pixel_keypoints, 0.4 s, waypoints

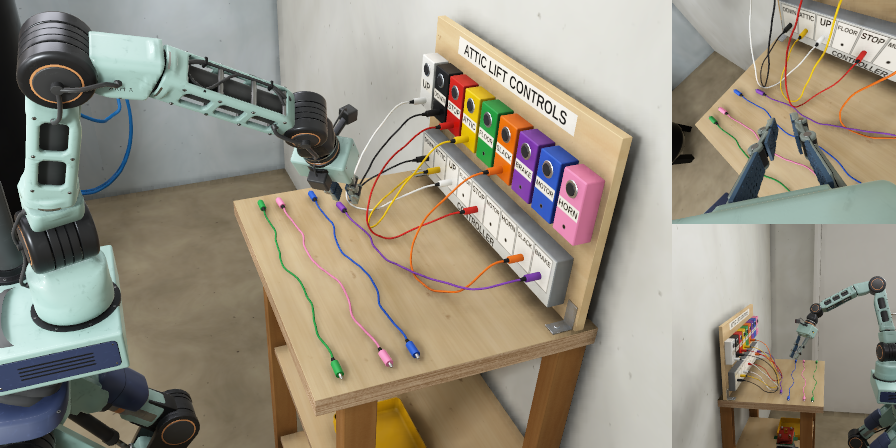R 17 -59 1301, 22 34 91, 94 19 -30, 25. Base. Camera 823, 0 -83 -55

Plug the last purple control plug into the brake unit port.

R467402597458437587479437598 B500500500
